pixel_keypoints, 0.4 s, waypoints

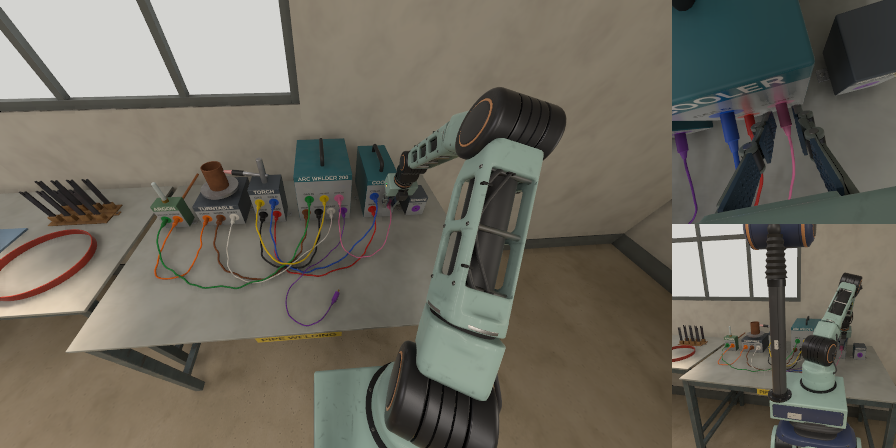R 218 -86 915, -3 33 94, 100 -5 5, 26. Base. Head -4 46. Camera 1481, 0 -70 -72

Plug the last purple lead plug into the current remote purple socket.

R562444394547468409560467407 B500500500 E501500
